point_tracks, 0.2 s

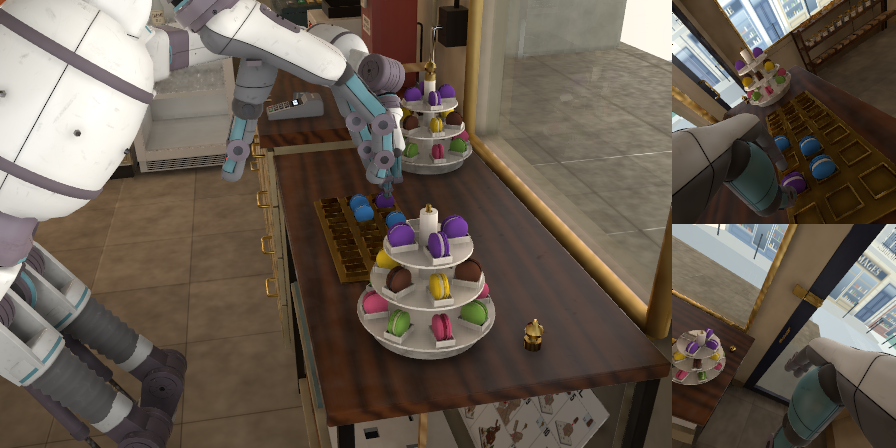R -33 -62 668, 3 88 48, 100 -4 1, 119, tips 21 -14 152, 30 130 154, 6 130 155. L 111 -87 1499, 4 88 47, -18 -46 87, 15, tips 21 -33 153, 23 -83 155, 9 -54 93. Base. Camera 1563, -4 -88 -47
0: (295.4, 41.4, 0.611)
1: (233.2, 164.3, 0.667)
2: (371.1, 158.9, 0.669)
3: (0.021, -0.014, 0.152)
4: (0.030, 0.130, 0.154)
5: (0.006, 0.130, 0.155)
10: (383.8, 134.4, 1.443)
11: (382.1, 181.3, 1.515)
12: (385.9, 187.7, 1.484)
13: (0.021, -0.033, 0.153)
14: (0.023, -0.083, 0.155)
15: (0.009, -0.054, 0.093)
base: (0.000, 0.000, 0.000)

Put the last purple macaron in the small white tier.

0: (295.9, 41.5, 0.611)
1: (233.6, 164.3, 0.667)
2: (371.5, 159.0, 0.669)
10: (384.1, 142.5, 1.452)
11: (382.5, 188.8, 1.524)
12: (386.3, 195.2, 1.493)
14: (0.023, -0.082, 0.155)
15: (0.009, -0.054, 0.092)
